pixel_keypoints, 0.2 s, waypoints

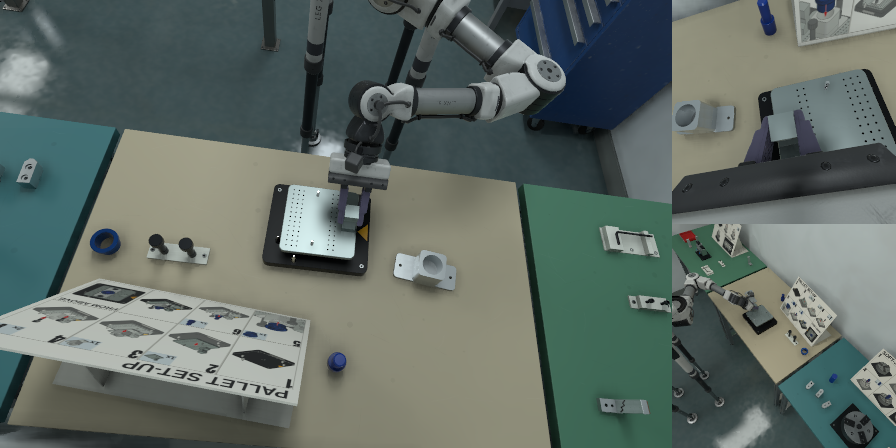R 29 -12 760, -14 90 40, -99 -13 -6, 27. Base. Camera 777, 11 -41 -90

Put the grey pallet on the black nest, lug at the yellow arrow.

R524405511518492509508490511 B500500500
